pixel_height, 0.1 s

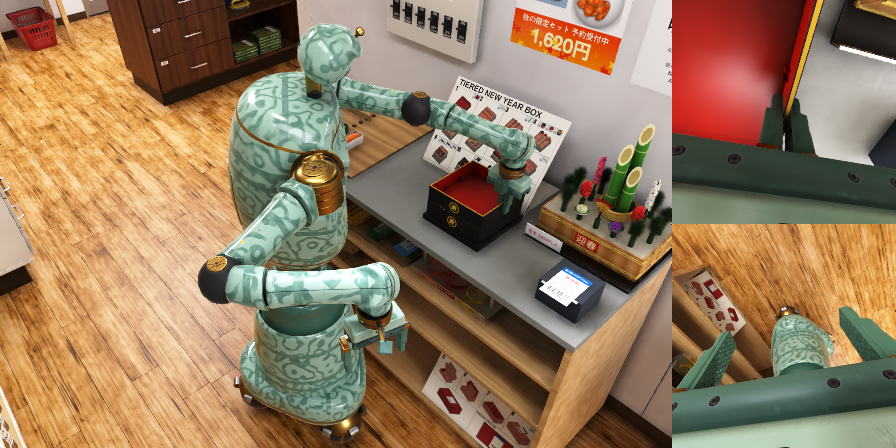R 44 954 707, 1 100 0, -91 1 -41, 110. L 436 1009 1242, -1 100 0, 64 1 -77, 5. Base. Camera 1112, -2 65 76, 100 4 0

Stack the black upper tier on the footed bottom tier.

R374354159 L502207101500500500513 B500500500
